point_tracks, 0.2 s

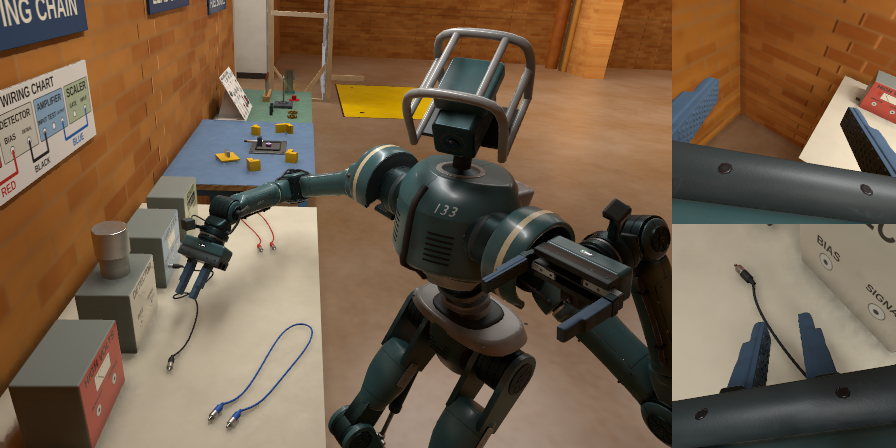R -336 153 1180, -36 89 -27, -90 -26 35, 27. L 233 99 639, -86 39 -34, -48 -35 80, 110. Base. Camera 755, 5 -90 -43
0: (208.9, 242.4, 1.212)
1: (194.8, 293.4, 1.171)
2: (178.3, 287.3, 1.188)
10: (592.2, 263.3, 0.680)
11: (487.2, 280.4, 0.691)
12: (569.8, 331.4, 0.587)
base: (0.000, 0.000, 0.000)

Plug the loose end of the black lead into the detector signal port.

0: (200.7, 248.5, 1.195)
1: (192.7, 301.4, 1.155)
2: (173.9, 296.7, 1.165)
